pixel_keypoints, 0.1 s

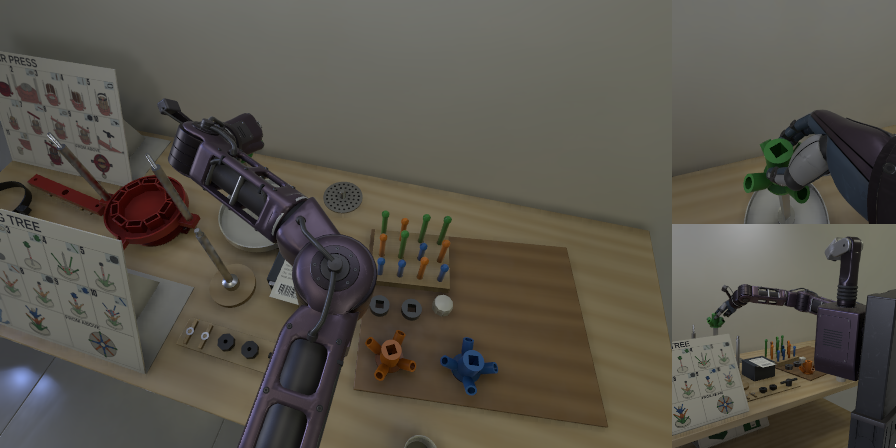R -191 -164 691, -41 0 91, 76 -56 34, 29, tips 12 19 104, 20 60 105, 5 60 105, -9 36 47, -19 35 43. Base. Camera 747, -5 -56 -83

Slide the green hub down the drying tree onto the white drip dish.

R413365541395392538409378530t503528490i498485496m499485495r500500500l500500500 B500500500
